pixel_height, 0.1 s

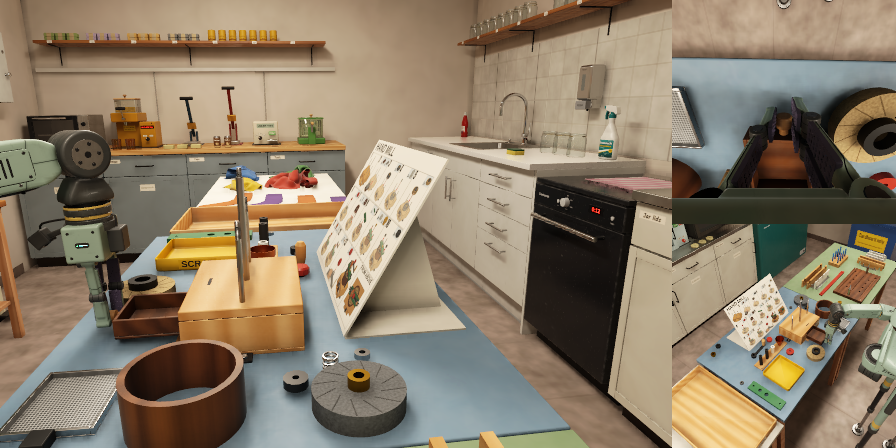R -363 305 661, 3 100 -1, -14 1 99, 18. Base. Camera 337, 0 25 97, 100 1 0

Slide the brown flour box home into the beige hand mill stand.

R126309033500500500482
